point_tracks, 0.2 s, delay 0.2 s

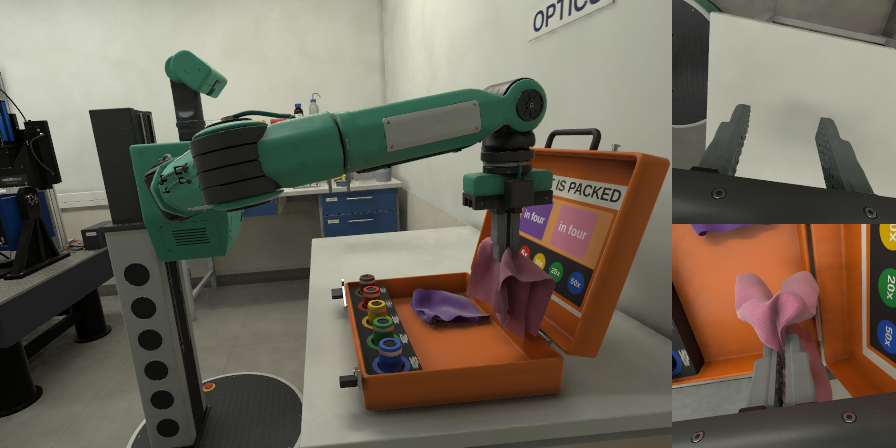R 253 43 557, 7 97 22, 100 -8 3, 4. L 12 -123 1291, 7 97 23, 100 -8 4, 52. Base. Camera 360, -7 -97 -23
0: (505.6, 171.5, 0.530)
1: (495.6, 252.4, 0.556)
2: (511.2, 251.0, 0.557)
10: (336.1, 152.6, 1.264)
11: (348.7, 186.8, 1.293)
12: (328.1, 188.3, 1.290)
base: (0.000, 0.000, 0.000)

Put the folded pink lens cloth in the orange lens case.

0: (510.4, 172.9, 0.519)
1: (499.3, 255.4, 0.545)
2: (516.2, 253.9, 0.546)
10: (336.0, 152.7, 1.265)
11: (348.6, 186.8, 1.293)
12: (328.1, 188.4, 1.290)
